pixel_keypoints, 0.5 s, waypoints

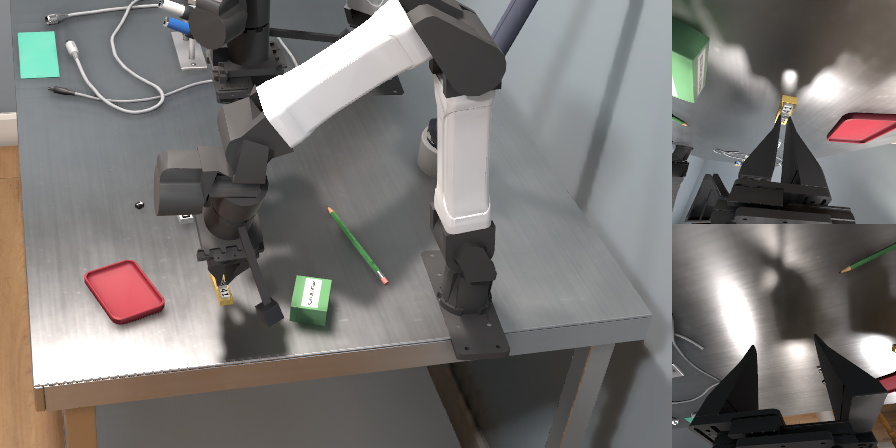R -82 -160 1571, -6 79 62, 22 61 -76, 75. L -140 67 1393, -25 38 89, -94 13 -32, 9. Camera 939, 9 -79 -61

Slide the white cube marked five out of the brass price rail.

L396519493369574494385571492
